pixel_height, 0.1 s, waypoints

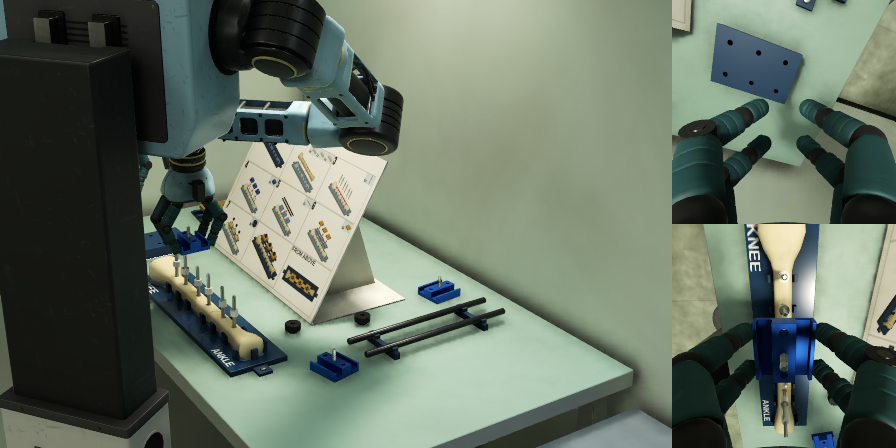R -253 664 1593, -5 99 9, 85 0 52, 47, tips 19 -31 131, 19 32 131, -19 32 131, -19 -32 131. L -410 655 1827, 1 100 0, -64 0 -77, 24, tips 19 20 131, 19 -20 131, -19 -19 131, -19 20 131. Base. Camera 795, 0 37 93, 100 0 0

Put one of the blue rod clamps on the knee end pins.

R186241126500500501484t500508499i500487497m500488498r500511498 L122186140500500501501t500500500i500499500m500500500r500500500 B500500500
